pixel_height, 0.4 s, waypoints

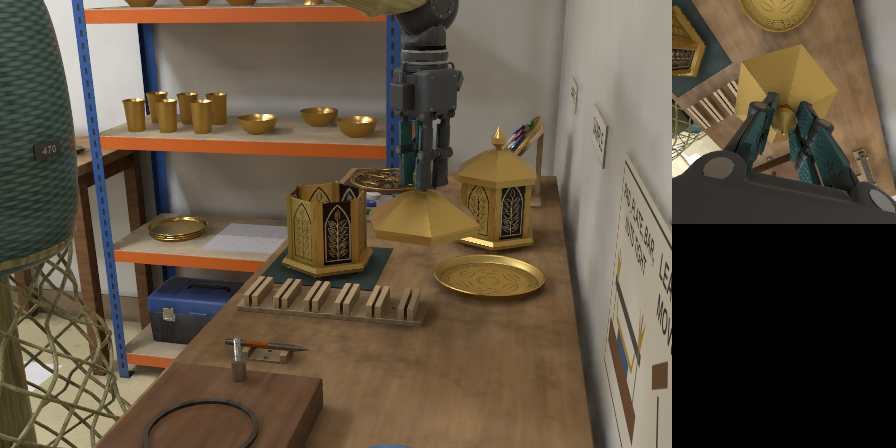R 120 261 1015, 0 100 -1, 52 -1 -86, 25. Base. Camera 502, -1 31 95, 100 2 0

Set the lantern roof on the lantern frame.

R369152242500521500475 B500500500
